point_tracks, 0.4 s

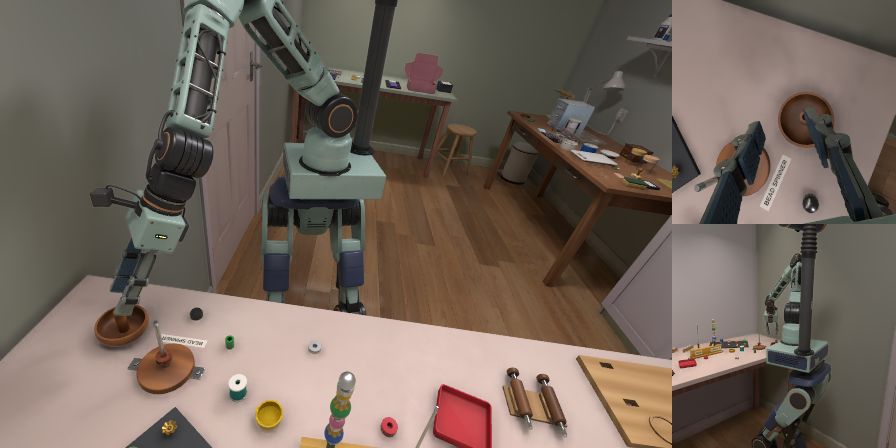R -377 122 608, -49 83 24, -55 -52 65, 50. Base. Camera 1389, 13 -82 -55
0: (147.1, 236.0, 0.579)
1: (125.8, 305.0, 0.585)
2: (120.0, 279.4, 0.631)
base: (0.000, 0.000, 0.000)

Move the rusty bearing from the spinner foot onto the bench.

0: (165.2, 226.4, 0.524)
1: (146.2, 304.0, 0.531)
2: (134.1, 277.4, 0.573)
